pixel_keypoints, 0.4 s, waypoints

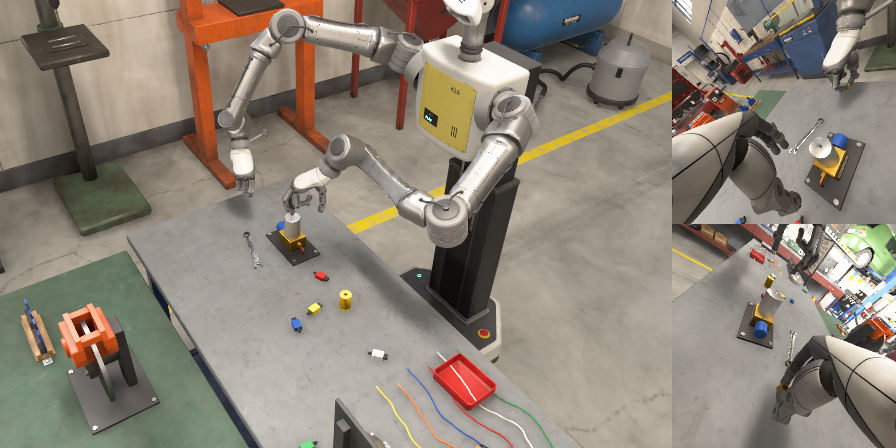R -284 -101 2045, -2 77 63, 19 62 -76, 0, tips 18 40 122, 19 62 123, 7 49 68, -12 47 60. L -86 -47 1805, -2 78 63, 100 -4 7, 65, tips 12 -10 134, 26 -91 135, 6 -91 135, -11 -43 72. Base. Camera 1299, 3 -77 -63

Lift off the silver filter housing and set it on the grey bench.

R411407500413450500413455500t504528484i506474483m500499501r500500500 L455421534468470533443471533t500500500i500500500m500500500r500499499 B500500500
